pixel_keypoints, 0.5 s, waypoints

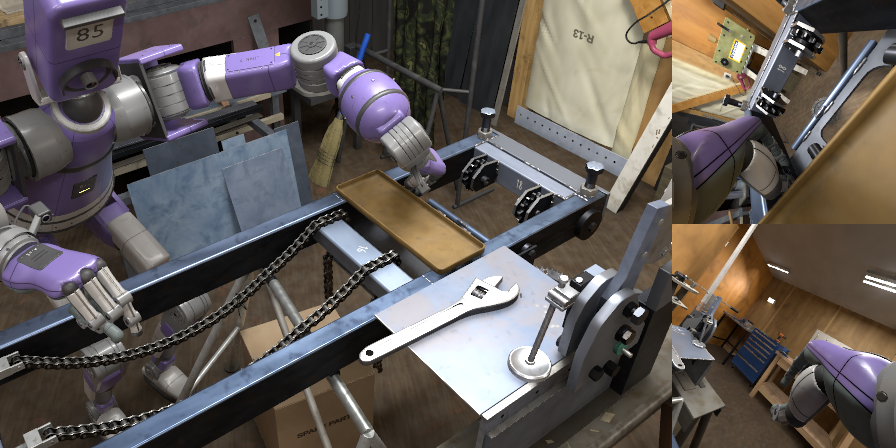R -246 121 763, 55 80 26, 70 -26 -67, 16, tips 15 25 124, 16 69 125, 7 44 74, -10 40 66. L 160 -68 1368, -29 50 81, -82 32 -48, 4, tips 14 -32 124, 16 -60 125, 7 -44 63, -10 -42 56. Base. Camera 1555, -1 -79 -61

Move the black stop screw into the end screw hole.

R220533499279659501296651497t500499500i500500500m500500500r500500500 L601397503572450501578447499t504484495i503516494m500499499r500499500 B500500500
